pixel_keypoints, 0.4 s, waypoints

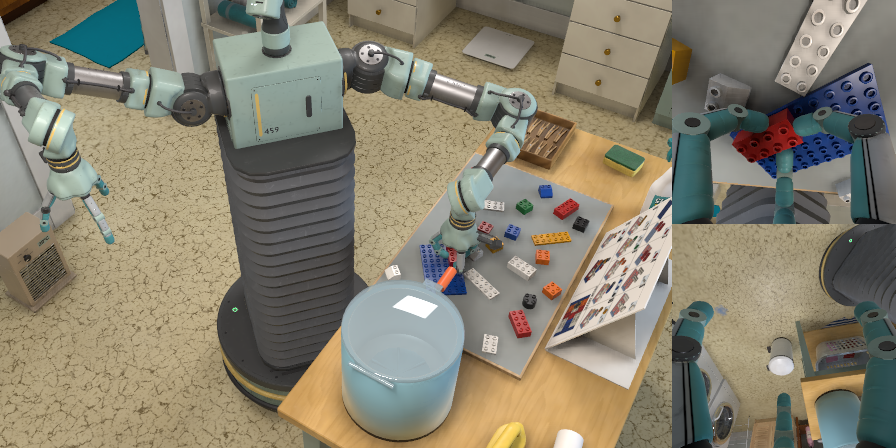R -511 -13 1515, 2 68 73, 96 -21 18, 142, tips 0 -82 147, 71 41 147, -71 41 147. L 294 91 1828, 2 65 76, 3 76 -65, 30, tips 0 19 132, 22 -12 133, -22 -12 132. Base. Camera 1426, -1 -69 -73

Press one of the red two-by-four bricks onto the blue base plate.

R235425500 L623508502618563504616546499t500498499i494501497m506501497 B500500500
